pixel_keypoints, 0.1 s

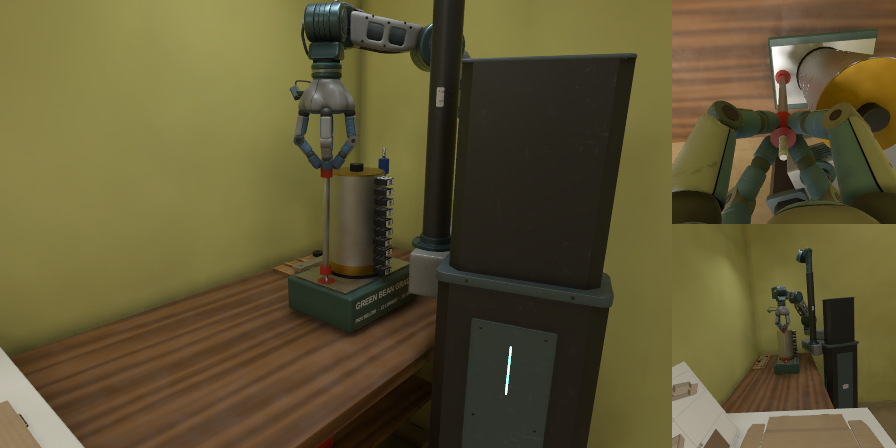R -18 -128 960, 0 96 26, 100 0 -2, 18, tips 0 -20 156, 19 0 157, 0 17 158, -18 0 157. Base. Camera 478, 0 -97 -26

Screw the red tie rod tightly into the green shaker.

R490318502485409501496409502t500518490i469500480m500467477r530500481 B500500500
